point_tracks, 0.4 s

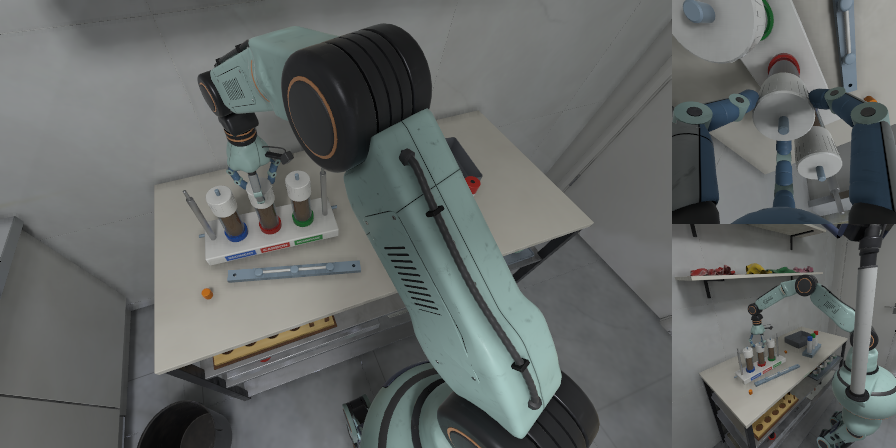R -187 -89 725, 0 57 82, -70 59 -41, 54, tips 0 -35 146, 31 17 146, -30 17 146. Base. Head -19 55. Camera 747, 0 -57 -82
0: (245.4, 147.7, 0.627)
1: (269.9, 178.2, 0.740)
2: (245.1, 194.7, 0.710)
3: (0.000, -0.035, 0.146)
4: (0.031, 0.017, 0.146)
5: (-0.030, 0.017, 0.146)
base: (0.000, 0.000, 0.000)
head: (-0.333, 0.961)

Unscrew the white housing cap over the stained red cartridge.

0: (245.7, 147.7, 0.627)
1: (264.2, 177.9, 0.741)
2: (251.3, 194.9, 0.709)
3: (0.000, -0.020, 0.142)
4: (0.010, 0.004, 0.138)
5: (-0.009, 0.007, 0.138)
